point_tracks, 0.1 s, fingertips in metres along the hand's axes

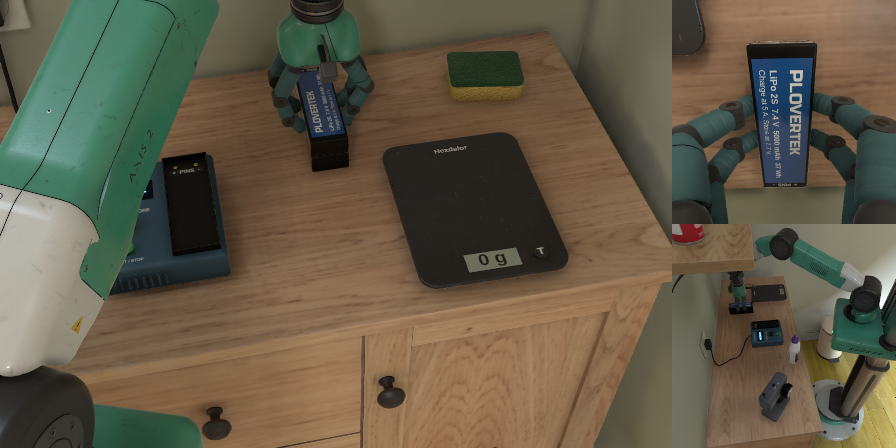R -19 -141 1133, 1 66 75, -98 15 -11, 40, tips 18 -28 146, 18 28 146, -18 28 146, -18 -28 146. Camera 805, -1 -66 -75
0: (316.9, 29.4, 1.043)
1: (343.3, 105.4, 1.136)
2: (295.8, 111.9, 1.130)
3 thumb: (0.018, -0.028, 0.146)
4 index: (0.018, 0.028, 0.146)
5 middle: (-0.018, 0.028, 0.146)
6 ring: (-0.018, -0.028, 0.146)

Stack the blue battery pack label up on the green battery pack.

0: (316.8, 29.7, 1.043)
1: (337.3, 106.4, 1.136)
2: (301.6, 111.3, 1.131)
3 thumb: (0.018, -0.013, 0.142)
4 index: (0.018, 0.005, 0.139)
5 middle: (-0.018, 0.005, 0.139)
6 ring: (-0.018, -0.005, 0.139)
